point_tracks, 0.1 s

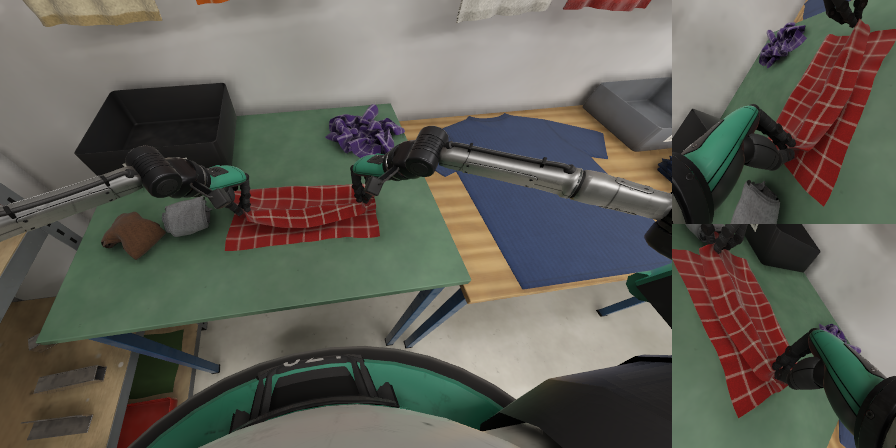R 65 -65 634, -1 56 83, -66 -62 42, 0, tips 15 41 125, 25 50 126, 7 51 126, -10 42 57, -22 41 52. L -215 -40 617, -1 56 83, -47 73 -50, 0, tips 14 -35 125, 24 -49 125, 6 -49 126, -10 -42 57, -22 -41 52. Base. Head -9 54. Camera 1423, 0 -56 -83
0: (368.2, 156.8, 0.535)
1: (365.6, 198.2, 0.630)
2: (359.6, 193.3, 0.639)
3: (0.015, 0.041, 0.125)
4: (0.025, 0.050, 0.126)
5: (0.007, 0.051, 0.126)
6: (-0.010, 0.042, 0.057)
7: (-0.022, 0.041, 0.052)
10: (224.0, 167.4, 0.518)
11: (238.7, 208.7, 0.612)
12: (244.3, 202.6, 0.622)
13: (0.014, -0.035, 0.125)
14: (0.024, -0.049, 0.125)
15: (0.006, -0.049, 0.126)
16: (-0.010, -0.042, 0.057)
17: (-0.022, -0.041, 0.052)
base: (0.000, 0.000, 0.000)
head: (-0.150, 0.950)

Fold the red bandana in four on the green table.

0: (367.6, 168.8, 0.542)
1: (365.3, 208.0, 0.637)
2: (359.3, 203.0, 0.645)
3: (0.015, 0.051, 0.122)
4: (0.023, 0.044, 0.123)
5: (0.006, 0.047, 0.123)
6: (-0.010, 0.042, 0.058)
7: (-0.021, 0.041, 0.052)
10: (225.6, 178.2, 0.526)
11: (239.7, 217.7, 0.619)
12: (245.4, 211.6, 0.629)
13: (0.015, -0.047, 0.121)
14: (0.023, -0.044, 0.123)
15: (0.006, -0.044, 0.123)
